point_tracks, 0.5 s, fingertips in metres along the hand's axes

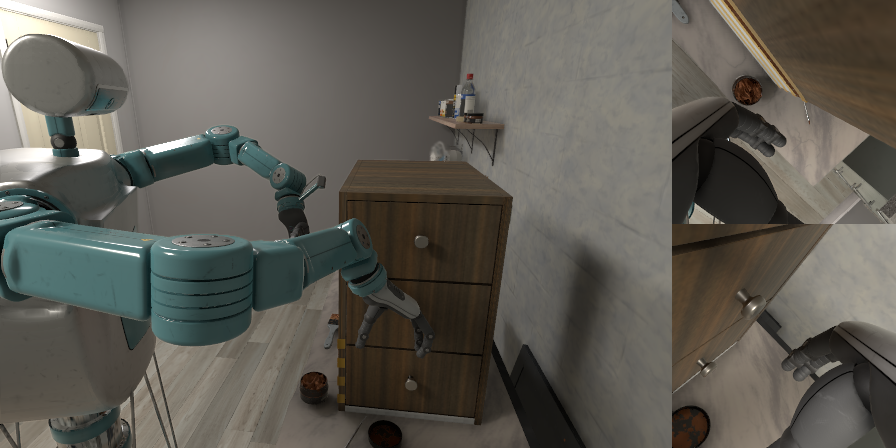R 99 218 695, -10 93 35, 99 10 3, 93, tips 15 -7 124, 21 101 125, 4 101 125. L -76 77 815, 3 50 -87, -19 -85 -49, 93, tips 15 7 124, 21 -101 125, 4 -101 125. Camera 667, 0 -95 -30
0: (400.2, 285.6, 0.653)
1: (358.7, 340.8, 0.694)
2: (420.3, 346.2, 0.697)
3 thumb: (0.015, -0.007, 0.124)
4 index: (0.021, 0.101, 0.125)
5 middle: (0.004, 0.101, 0.125)
10: (301.8, 230.1, 0.919)
11: (292.7, 237.0, 0.787)
12: (305.3, 279.8, 0.843)
13 thumb: (0.015, 0.007, 0.124)
14 index: (0.021, -0.101, 0.125)
15 middle: (0.004, -0.101, 0.125)

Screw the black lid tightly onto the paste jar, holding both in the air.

0: (393.7, 354.5, 0.698)
1: (359.7, 399.0, 0.753)
2: (417.6, 401.4, 0.750)
10: (286.8, 296.6, 0.905)
11: (295.3, 291.6, 0.781)
12: (295.2, 343.1, 0.802)
13 thumb: (0.015, 0.008, 0.124)
